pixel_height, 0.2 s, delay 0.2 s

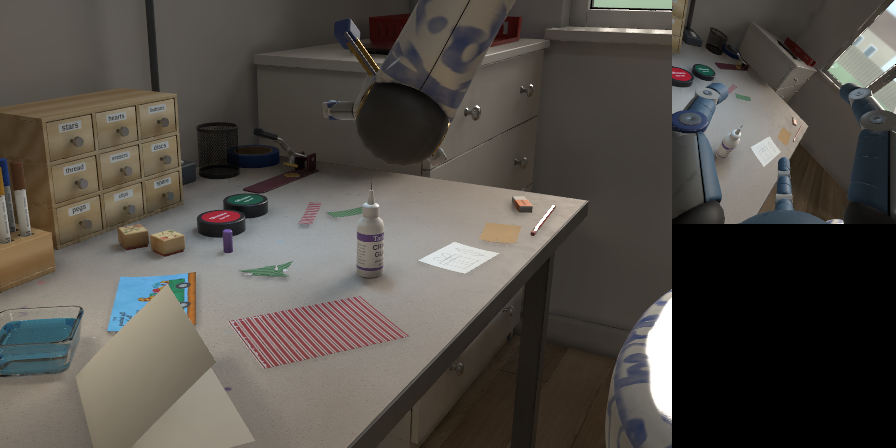R 71 134 846, 7 10 99, 99 -12 -6, 134, tips 0 -75 147, 65 38 147, -65 38 147. Camera 379, 0 32 95, 100 0 0

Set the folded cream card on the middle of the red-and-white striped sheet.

R361123224478486511470t500512500i484491500m516491500
